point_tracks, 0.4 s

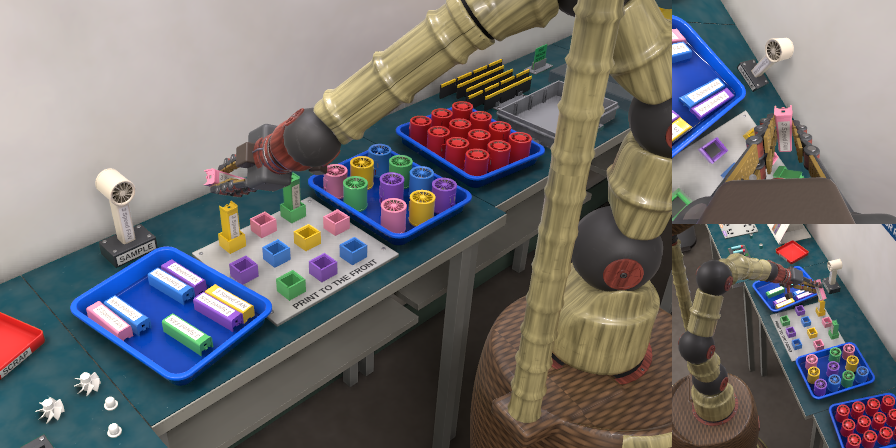R -184 -77 1298, -55 16 82, 0 -98 19, 24. Base. Camera 1660, -1 -82 -58
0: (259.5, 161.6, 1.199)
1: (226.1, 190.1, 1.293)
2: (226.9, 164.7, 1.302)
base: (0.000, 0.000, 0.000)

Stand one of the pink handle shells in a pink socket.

0: (293.5, 162.0, 1.248)
1: (248.9, 173.7, 1.336)
2: (262.7, 158.2, 1.353)
